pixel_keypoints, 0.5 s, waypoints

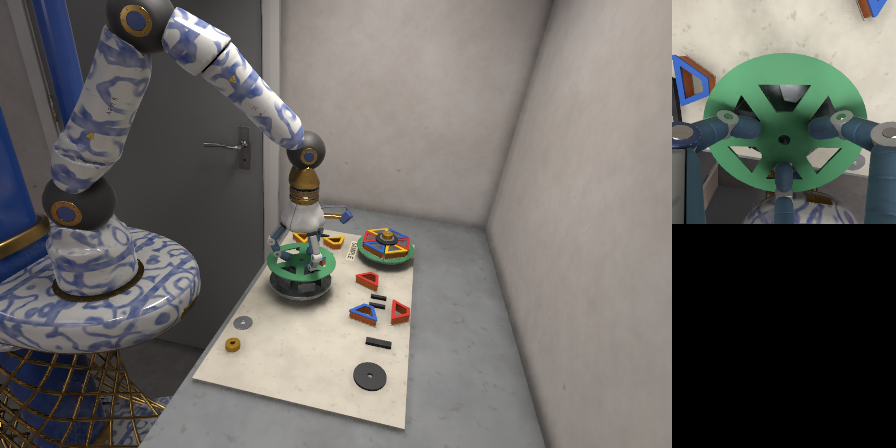R -76 80 851, -8 88 48, -50 38 -78, 49, tips 0 -32 135, 29 16 134, -28 16 134. Base. Camera 561, 8 -88 -47

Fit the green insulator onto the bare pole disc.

R466493511472554504457571518t500518491i477488486m523487486 B500500500
